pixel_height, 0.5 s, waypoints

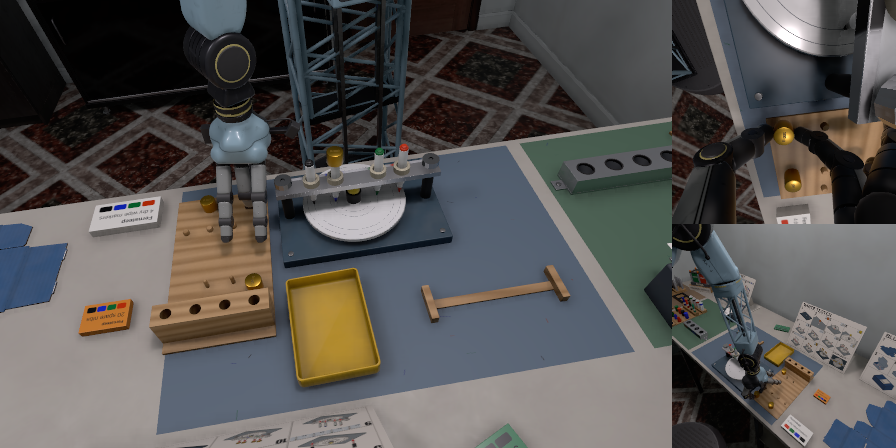R -189 595 587, 0 100 -4, -2 -4 -100, 25, tips 0 -26 176, 30 124 157, 0 23 178, -30 123 159. Base. Camera 620, -4 77 64, 100 6 0

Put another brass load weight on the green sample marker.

R254177061500500500482t500511496i500485512m500484494r500487511
